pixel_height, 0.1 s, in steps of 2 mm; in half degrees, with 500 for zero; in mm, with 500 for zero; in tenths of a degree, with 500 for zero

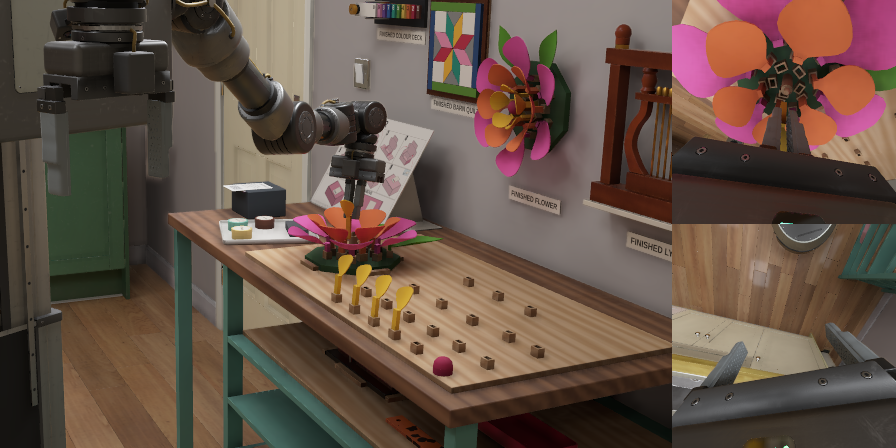R -206 172 907, 0 100 0, 59 0 81, 110. L 46 469 2072, -11 97 -20, 89 0 -46, 9. Base. Camera 1432, 1 23 97, 100 -2 0

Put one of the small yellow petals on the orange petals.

R111172630 L350219475500500500499
